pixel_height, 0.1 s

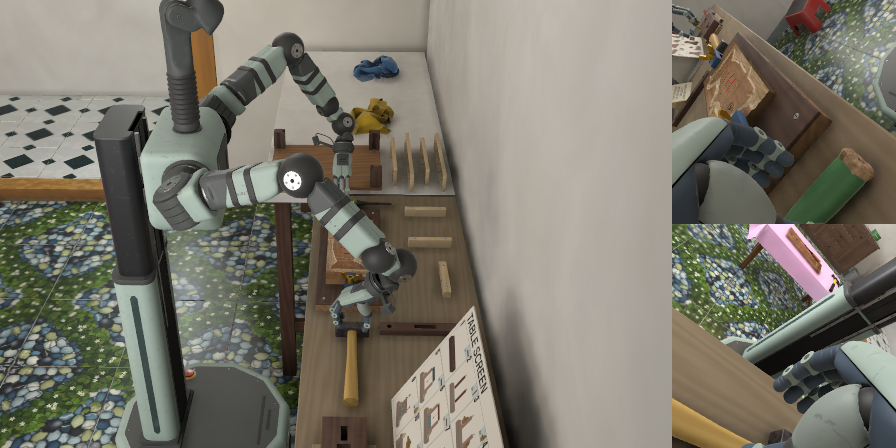R 35 1108 1298, -1 100 0, -95 -1 30, 45, tips 12 11 105, 17 68 105, 3 69 105, -11 69 102. L 8 1168 1975, 1 100 -1, 1 1 100, 50, tips 13 -8 105, 17 -70 105, 4 -71 105, -10 -71 102. Base. Camera 1217, 0 54 84, 100 0 0

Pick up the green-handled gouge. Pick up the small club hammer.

R351339078500492500501t500500500i500500500m500500500r500500500 L338191049500500500501t500501500i500500500m500501500r500500500 B500500500
